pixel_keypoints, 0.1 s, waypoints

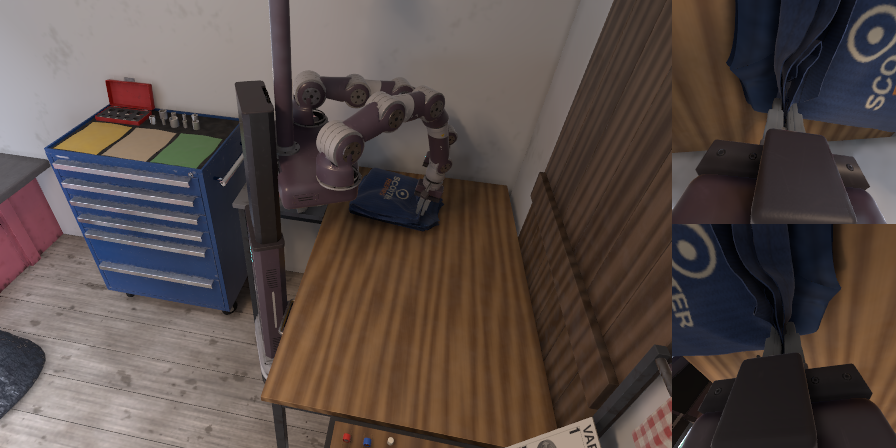R 324 -52 1631, -18 73 66, 94 33 -11, 8. L 387 -179 1786, -19 73 66, -94 -33 10, 8. Base. Camera 1865, 3 -77 -64

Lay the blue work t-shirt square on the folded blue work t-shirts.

R594444502582479502586482502 L601402502589437502594438502 B501501501
